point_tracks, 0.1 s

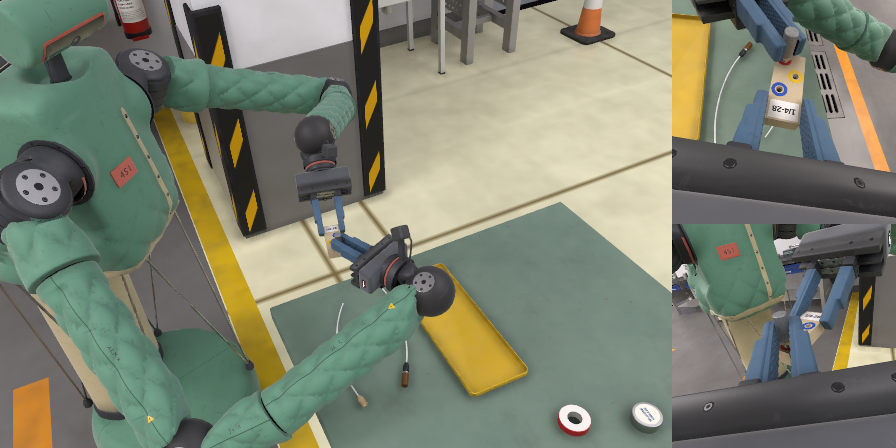R 9 35 1160, -73 -39 56, 67 -52 53, 12. L -9 8 1219, 17 94 -30, -99 16 -6, 31. Camera 984, -9 -76 -64
0: (388.8, 268.1, 1.093)
1: (334.3, 245.8, 1.152)
2: (345.4, 237.0, 1.169)
10: (320.7, 172.7, 1.256)
11: (317.8, 229.0, 1.218)
12: (342.9, 224.9, 1.221)

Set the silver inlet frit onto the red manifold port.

0: (387.1, 269.8, 1.091)
1: (336.3, 244.2, 1.155)
2: (343.6, 238.9, 1.166)
10: (320.7, 172.6, 1.256)
11: (325.5, 227.6, 1.218)
12: (335.3, 226.0, 1.220)
